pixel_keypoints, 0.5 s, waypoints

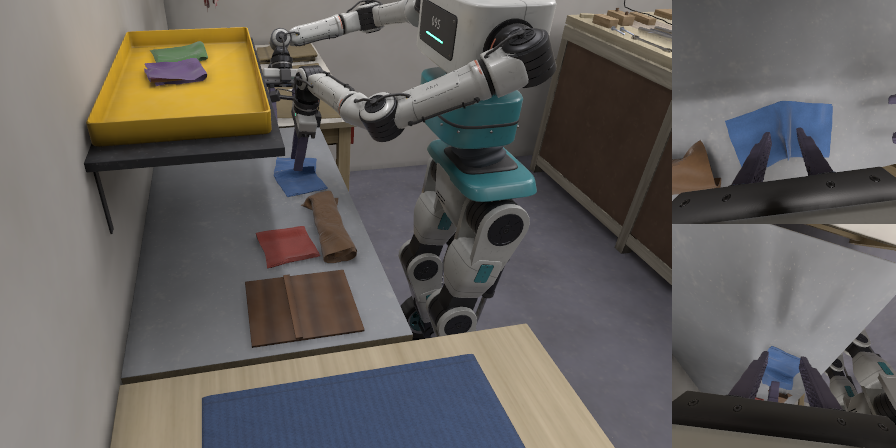R -157 -315 1651, 7 100 2, 95 -7 32, 57. L -113 -182 1516, -18 74 65, -20 -67 71, 47. Base. Camera 756, 1 -83 -56

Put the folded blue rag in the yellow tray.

R447292503435349501462349499 L465353506459395505461416506 B500500500
